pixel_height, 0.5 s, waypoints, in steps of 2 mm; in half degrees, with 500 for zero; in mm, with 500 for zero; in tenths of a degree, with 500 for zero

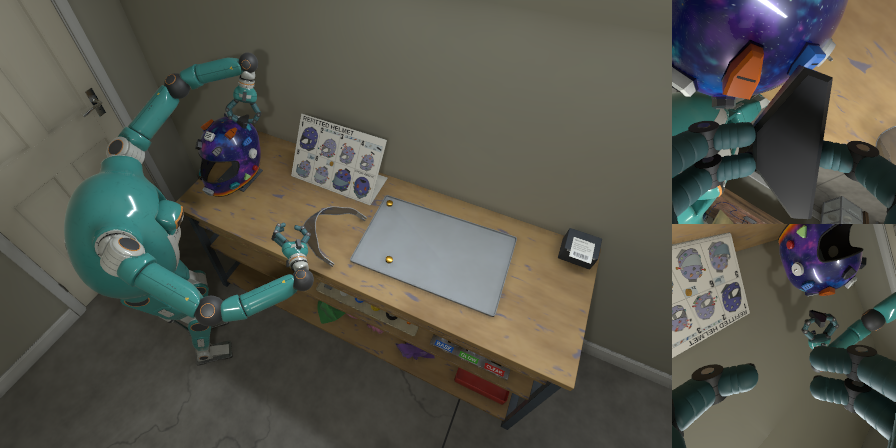R -222 1151 900, -26 2 97, -89 -39 -23, 34, tips 0 -26 130, 12 25 130, -12 25 131. L -428 1038 1348, -26 91 -32, 96 28 1, 36, tips 0 27 129, 12 -26 130, -12 -26 130. Base. Camera 2211, -4 79 62, 100 5 0

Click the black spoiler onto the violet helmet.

R288225531500500500500t500500500i500500500m500500500 L238106583522415521485t500487495i500513495m500513494 B500500500
